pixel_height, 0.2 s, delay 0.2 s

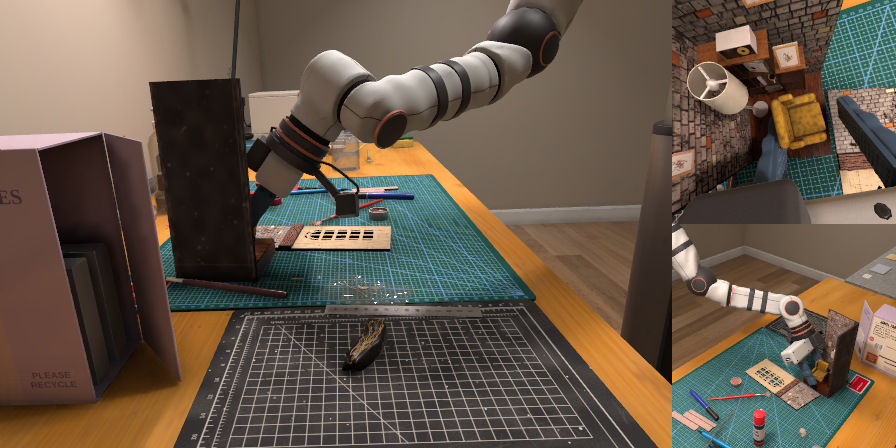R -126 182 540, -62 79 0, 0 0 100, 53. Camera 228, -1 31 95, 100 4 0

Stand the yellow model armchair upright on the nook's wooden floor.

R241229050500500500500
